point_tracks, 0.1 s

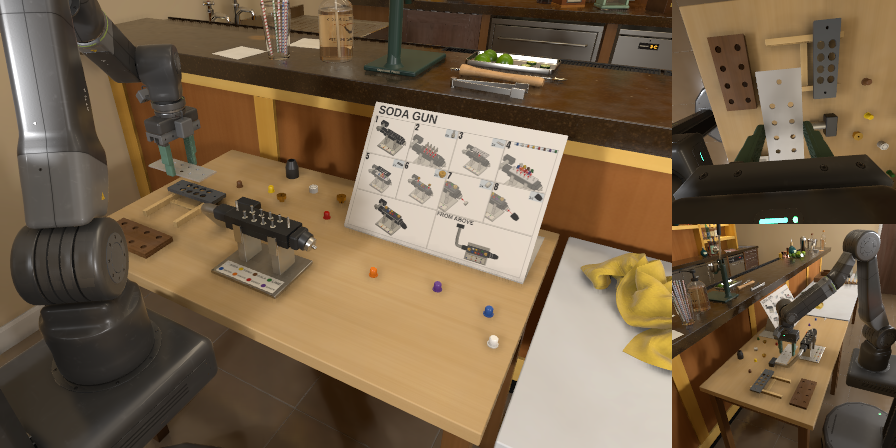R -350 -134 1102, 2 84 54, 52 -47 72, 54. Base. Camera 1416, -2 -84 -54
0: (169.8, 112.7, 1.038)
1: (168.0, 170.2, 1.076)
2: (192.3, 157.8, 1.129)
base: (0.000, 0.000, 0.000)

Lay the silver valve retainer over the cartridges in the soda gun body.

0: (184.6, 114.8, 1.006)
1: (184.1, 173.1, 1.047)
2: (205.1, 162.0, 1.093)
